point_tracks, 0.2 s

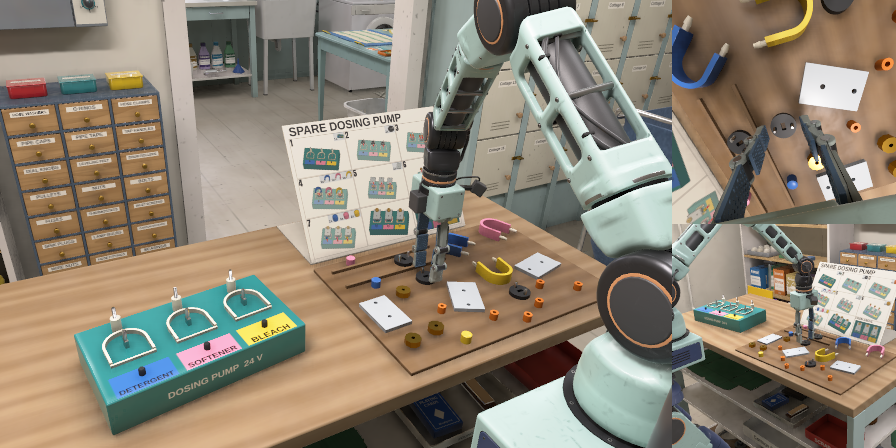R 186 81 1127, -3 89 46, 38 44 -81, 51. Base. Camera 635, 3 -88 -46
0: (433.8, 209.9, 1.071)
1: (418.2, 254.7, 1.155)
2: (436.3, 272.1, 1.098)
base: (0.000, 0.000, 0.000)

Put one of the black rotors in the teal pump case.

0: (433.1, 212.2, 1.073)
1: (417.5, 256.8, 1.157)
2: (435.6, 274.2, 1.100)
